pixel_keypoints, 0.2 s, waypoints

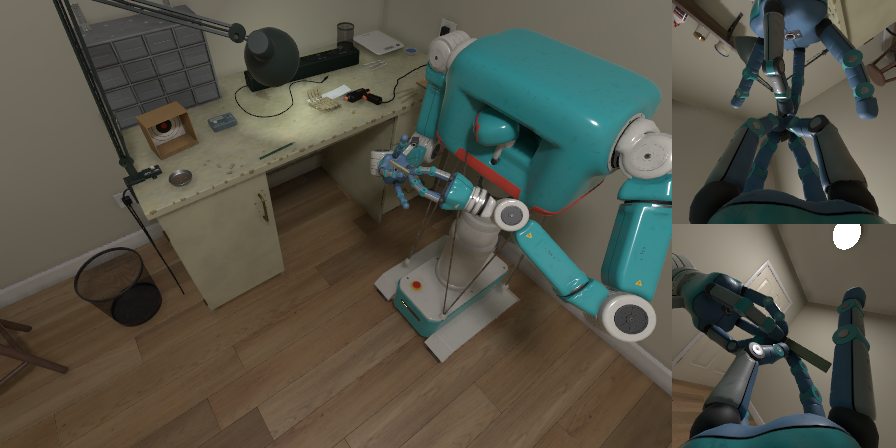R 160 -116 821, 12 28 -95, -99 11 -10, 0, tips 0 -2 121, 80 0 120, 0 11 126, -75 0 122. L 176 -108 798, -89 -41 20, -5 53 85, 3, tips 0 8 122, 5 0 121, 0 -9 123, -6 0 123. Camera 1540, 1 -64 -77

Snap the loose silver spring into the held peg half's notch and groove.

R559414503572424501563424503t500513492i504500497m500463468r500500500 L628457501576431497577424504t498478485i473496478m497537465r536496464
